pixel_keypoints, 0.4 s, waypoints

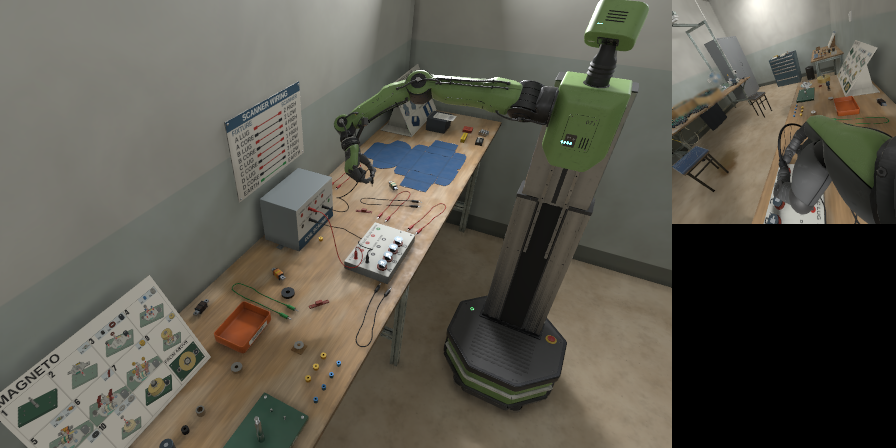R 124 -148 1453, 70 70 14, -49 61 -62, 1, tips 17 35 107, 19 57 108, 6 45 62, -10 43 56. Base. Camera 1059, -1 -79 -61

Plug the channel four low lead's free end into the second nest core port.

R517424482539466472537469477t502520488i504482487m500500501r500500500 B500500500
